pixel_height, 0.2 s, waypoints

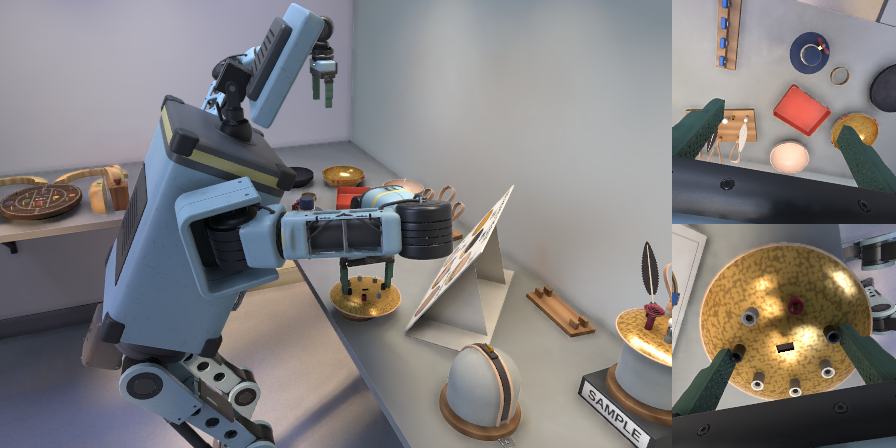R 81 693 1075, 0 100 0, -96 0 -27, 101. L -40 352 1612, 0 100 0, -34 0 94, 110. Base. Camera 774, 0 44 90, 100 -1 0

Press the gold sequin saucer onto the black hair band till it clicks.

R365284081500500500497 B500500500
